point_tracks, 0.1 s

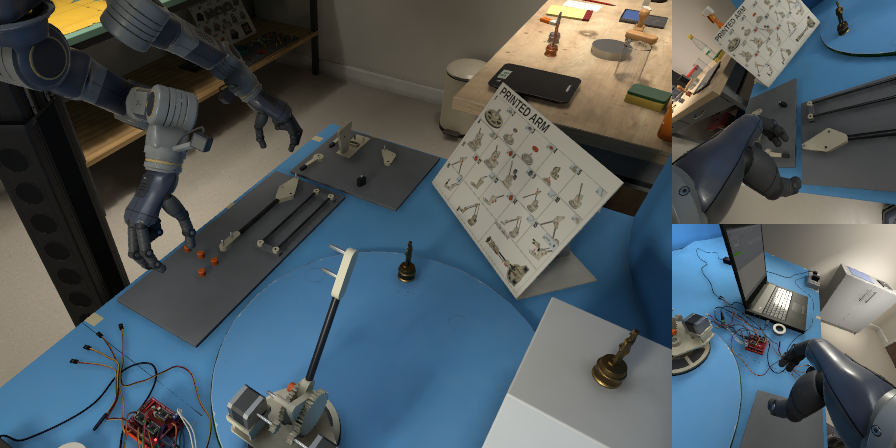R -272 48 883, 27 83 49, -64 53 -55, 50, tips 15 14 125, 23 80 126, 7 80 125, -10 40 66, -22 39 59. L -147 -200 1324, 0 76 64, -99 -7 8, 56, tips 15 -11 124, 24 -83 125, 6 -82 125, -10 -40 66, -22 -39 59. Base. Camera 816, -1 -76 -65
0: (140.4, 190.2, 0.824)
1: (189.4, 240.1, 0.902)
2: (155.2, 263.8, 0.863)
3: (0.015, 0.014, 0.125)
4: (0.023, 0.080, 0.126)
5: (0.007, 0.080, 0.125)
6: (-0.010, 0.040, 0.066)
7: (-0.022, 0.039, 0.059)
10: (272.9, 99.7, 1.247)
11: (261.7, 142.6, 1.327)
12: (291.6, 144.2, 1.321)
13: (0.015, -0.011, 0.124)
14: (0.024, -0.083, 0.125)
15: (0.006, -0.082, 0.125)
16: (-0.010, -0.040, 0.066)
17: (-0.022, -0.039, 0.059)
base: (0.000, 0.000, 0.000)

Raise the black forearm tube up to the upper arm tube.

0: (140.4, 190.3, 0.824)
1: (189.3, 240.3, 0.902)
2: (155.2, 264.0, 0.863)
5: (0.007, 0.081, 0.125)
7: (-0.021, 0.039, 0.058)
10: (277.4, 117.1, 1.232)
11: (266.0, 159.4, 1.313)
12: (296.5, 161.1, 1.306)
16: (-0.009, -0.041, 0.066)
